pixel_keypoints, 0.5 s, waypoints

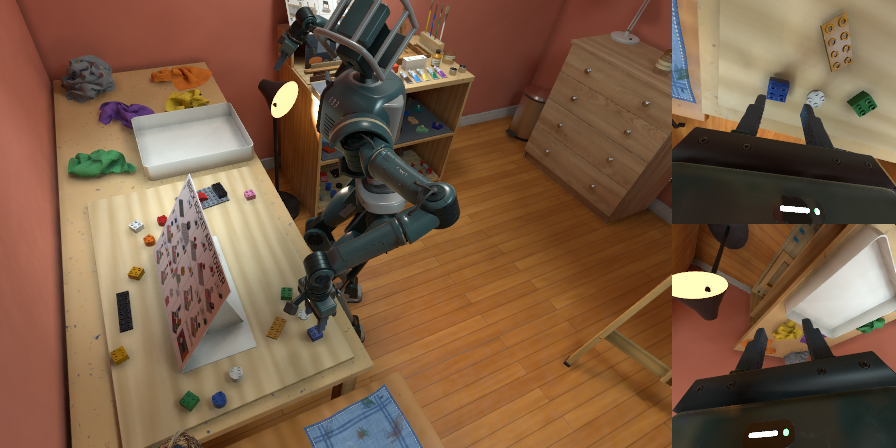R -216 -614 1651, -53 52 67, -22 68 -70, 50. L -54 245 1113, -7 70 71, -53 -63 57, 50. Base. Camera 1037, 7 -70 -71

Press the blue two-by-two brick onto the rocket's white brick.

R458223500 L482606499474631499487662498 B500500500
